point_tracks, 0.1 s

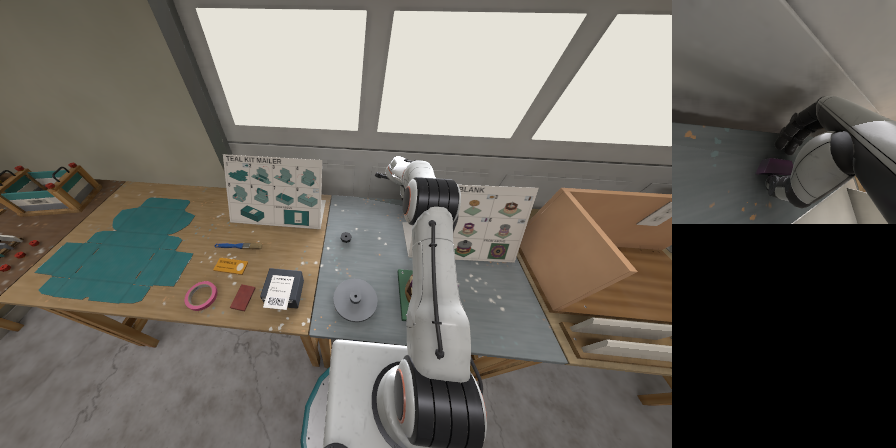R 365 -93 1104, 20 75 63, 67 -57 47, 46, tips 21 33 177, 33 99 178, 9 100 178, -14 57 94, -30 56 84. Base. Camera 799, 0 -65 -76
0: (410.8, 182.2, 1.029)
1: (407.0, 207.4, 1.088)
2: (414.0, 200.2, 1.120)
3: (0.021, 0.033, 0.177)
4: (0.033, 0.099, 0.178)
5: (0.009, 0.100, 0.178)
6: (-0.014, 0.057, 0.094)
7: (-0.030, 0.056, 0.084)
base: (0.000, 0.000, 0.000)

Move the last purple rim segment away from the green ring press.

0: (410.7, 182.9, 1.031)
1: (407.9, 207.0, 1.094)
2: (412.8, 201.9, 1.117)
3: (0.021, 0.045, 0.177)
4: (0.034, 0.090, 0.179)
5: (0.009, 0.090, 0.178)
7: (-0.030, 0.055, 0.084)
